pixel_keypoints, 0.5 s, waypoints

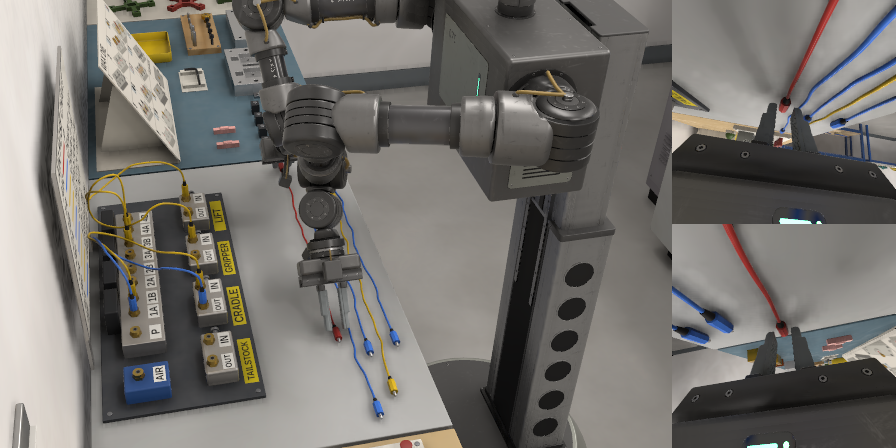R -125 -143 2066, -16 23 96, -97 13 -19, 21. L 1 180 1629, 14 99 -7, 98 -12 18, 21. Base. Camera 1135, 1 -81 -59

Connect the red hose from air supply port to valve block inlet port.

R452387503454410503437413502 L491555503511650503489655503 B500500500
